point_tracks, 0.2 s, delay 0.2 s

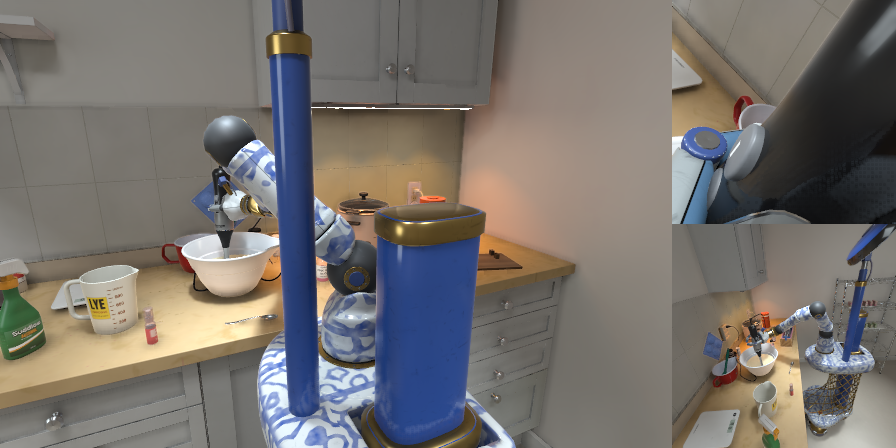R -379 -54 1137, -83 0 56, 55 -22 81, 4, tips 0 -4 142, 12 12 142, -6 7 137. Base. Camera 497, -1 -97 -25
0: (239.4, 204.4, 1.070)
1: (210.1, 206.3, 1.128)
2: (216.3, 204.9, 1.147)
3: (0.000, -0.004, 0.142)
4: (0.012, 0.012, 0.142)
5: (-0.006, 0.007, 0.137)
base: (0.000, 0.000, 0.000)

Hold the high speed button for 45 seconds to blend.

0: (239.0, 204.0, 1.063)
1: (210.1, 206.2, 1.123)
2: (215.4, 205.0, 1.139)
3: (0.000, 0.009, 0.136)
4: (0.008, 0.004, 0.139)
5: (0.002, -0.003, 0.130)
